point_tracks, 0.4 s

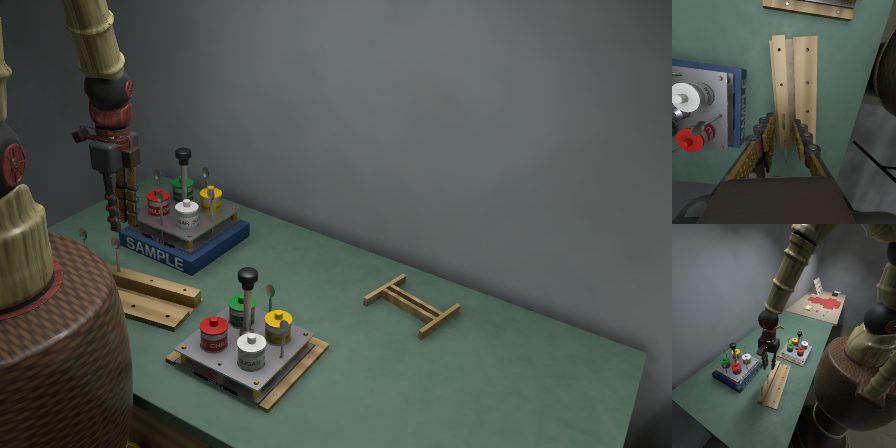R -440 -12 1403, -7 87 49, -34 44 -83, 27. Base. Camera 896, 8 -86 -50
0: (115.3, 163.9, 1.344)
1: (127.2, 212.2, 1.423)
2: (113.3, 222.2, 1.384)
base: (0.000, 0.000, 0.000)

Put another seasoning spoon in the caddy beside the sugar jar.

0: (107.8, 168.7, 1.358)
1: (119.5, 216.1, 1.437)
2: (105.9, 226.2, 1.398)
